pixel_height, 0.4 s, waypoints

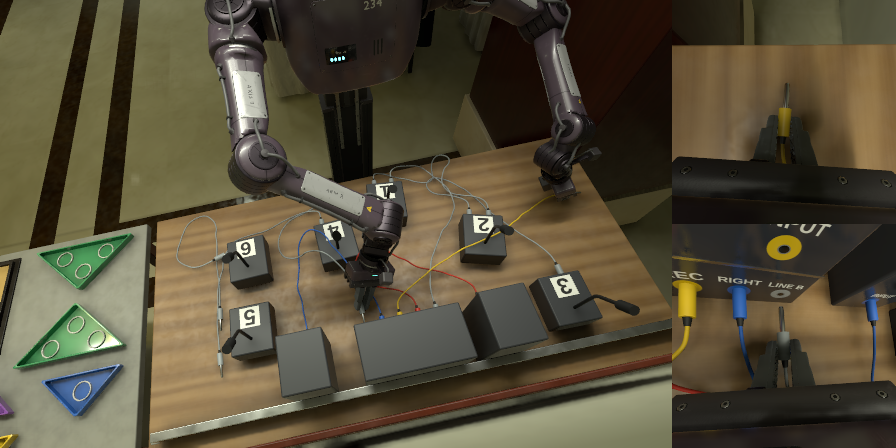R -19 937 260, -23 79 -56, -90 -39 -18, 13. L 566 961 575, 50 86 4, 8 0 -100, 13. Base. Camera 976, -8 88 46, 100 9 0

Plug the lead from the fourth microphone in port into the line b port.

R360303038500500500487 L562192013500500500494 B500500500
